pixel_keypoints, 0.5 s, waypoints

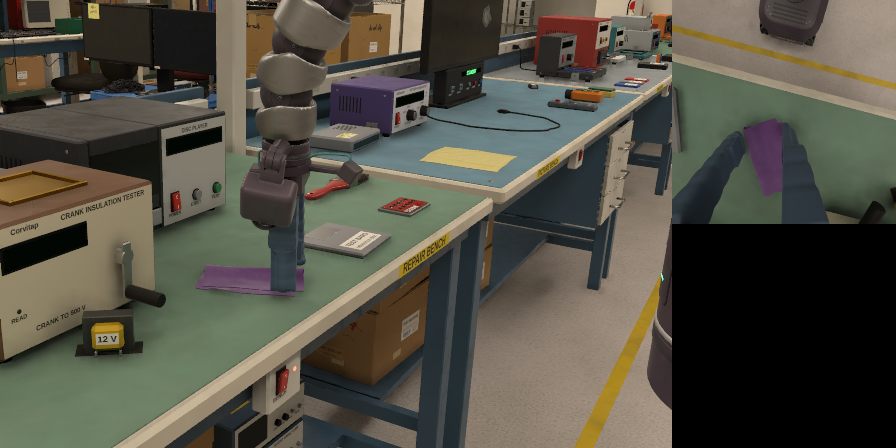R -74 82 1138, -4 93 37, -10 37 -92, 66. Camera 450, 4 -95 -31

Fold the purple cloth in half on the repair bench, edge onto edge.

R449480503452577502442616502
